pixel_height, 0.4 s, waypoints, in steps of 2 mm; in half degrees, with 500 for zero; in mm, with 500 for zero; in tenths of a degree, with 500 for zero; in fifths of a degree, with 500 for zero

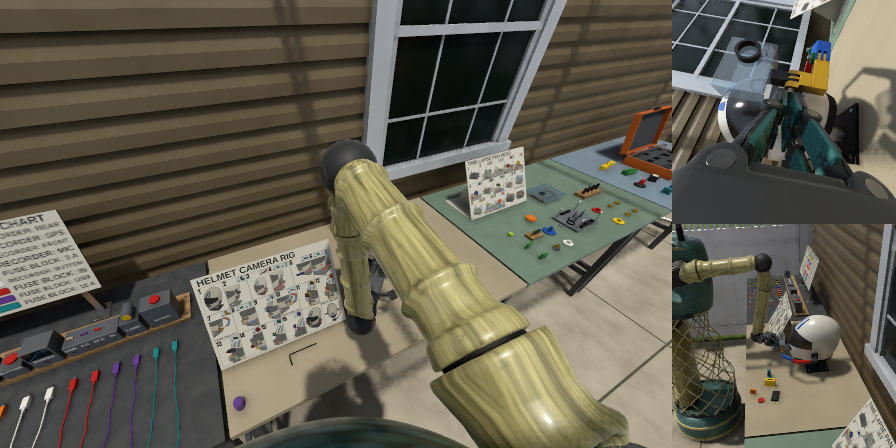R 160 700 633, 37 -14 92, -7 98 18, 6. Base. Head -15 40. Camera 1683, 0 64 77, 100 0 0

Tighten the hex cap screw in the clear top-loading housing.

R380259492501500501510 B500500500
